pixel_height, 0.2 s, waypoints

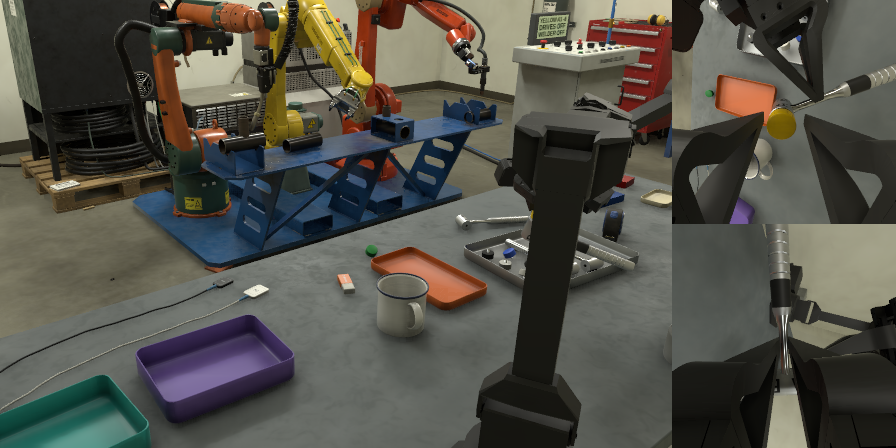R 364 411 943, -30 33 -90, 14 -91 -38, 7. L 333 371 929, -10 90 43, 66 38 -65, 37. Camera 582, 0 39 92, 100 -1 0

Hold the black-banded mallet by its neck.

R554231171501501500493 L541212211501492497500
